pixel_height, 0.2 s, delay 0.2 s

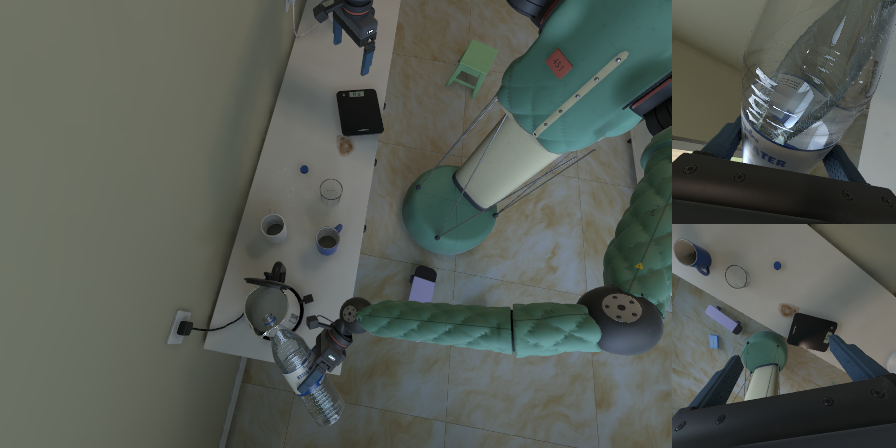R 68 634 675, 0 100 0, -57 0 82, 110. L -40 898 -101, -63 36 -69, -1 88 47, 85. Camera 1099, 4 95 32, 100 -5 0

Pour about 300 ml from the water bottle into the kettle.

R350053465500500500500 L304374204498500499490
